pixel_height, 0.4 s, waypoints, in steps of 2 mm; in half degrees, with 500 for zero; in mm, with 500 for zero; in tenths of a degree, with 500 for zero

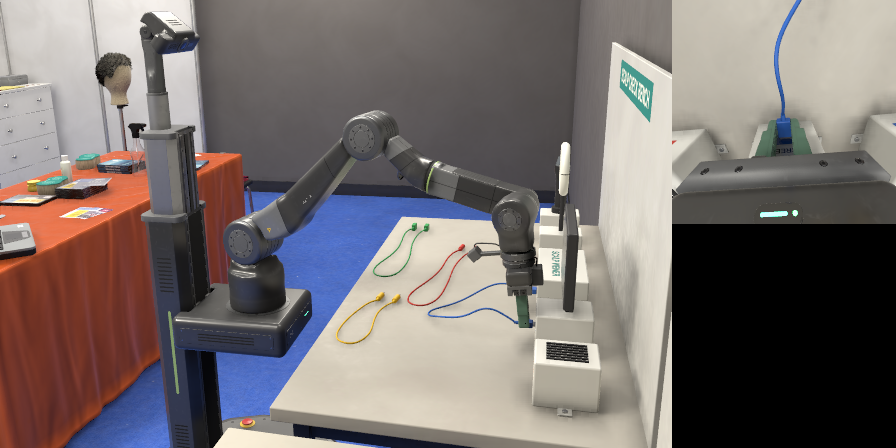R 367 617 1355, 12 99 -3, 27 -1 96, 19. Base. Camera 1472, -1 28 96, 100 3 0

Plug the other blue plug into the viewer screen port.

R529318428499500498491
